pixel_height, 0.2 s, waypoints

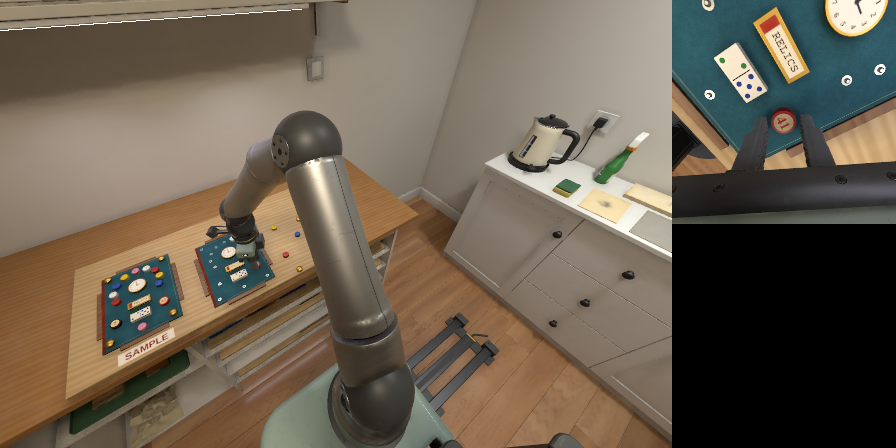R -259 655 467, -1 100 -1, -14 1 99, 31. Base. Camera 699, 0 72 70, 100 0 0

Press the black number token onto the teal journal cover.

R256255065500500499506 B500500500
